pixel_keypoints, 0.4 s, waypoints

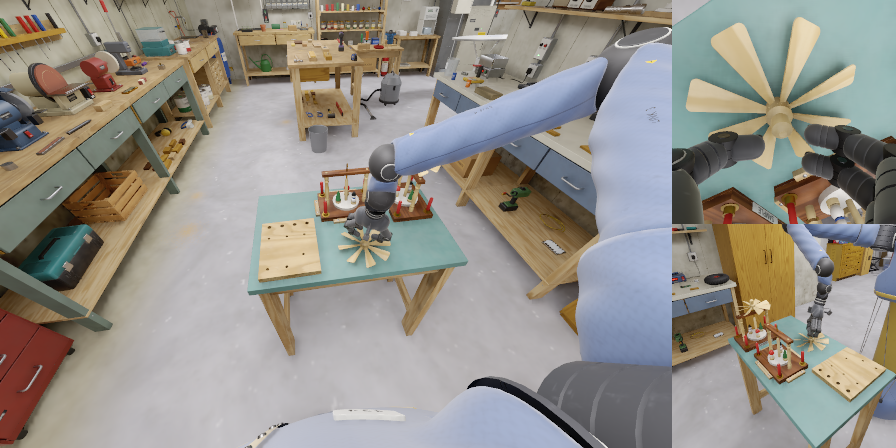R 110 39 858, -3 43 90, -92 -37 14, 36, tips 0 -30 159, 15 28 160, -15 29 160. Base. Camera 697, 0 -70 -71

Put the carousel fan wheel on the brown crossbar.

R534500519534524518523516516t500504499i500499499m500498499 B500500500
